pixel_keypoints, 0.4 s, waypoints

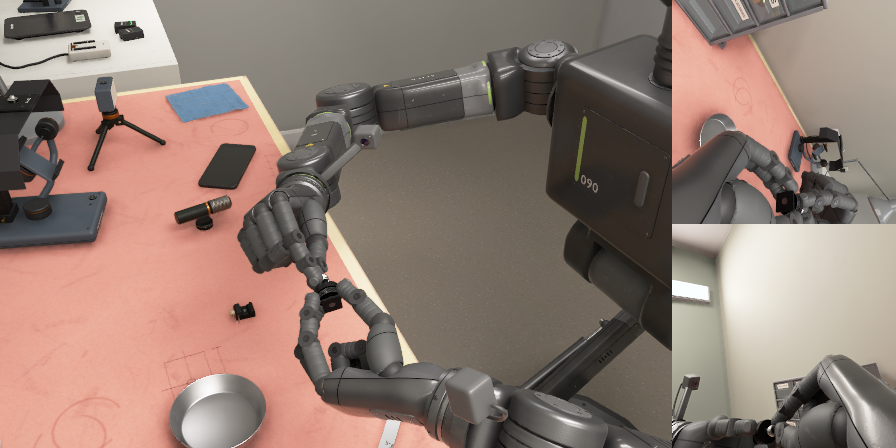R -21 49 606, 33 74 -58, -60 -31 -74, 0, tips 12 44 122, 17 50 124, 6 43 67, -10 41 59, -21 41 54. L -6 72 588, -33 -72 61, 84 -52 -15, 15, tips 14 -29 124, 22 -58 126, 6 -60 125, -10 -43 56, -22 -42 51. Camera 616, 0 -81 -58

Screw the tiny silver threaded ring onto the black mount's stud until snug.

R444443502489573494470581512t504507498i501492497m500500503r500499502l500498502 L540792500500608502482625498t504476492i498514495m500510495r499501500l500500500
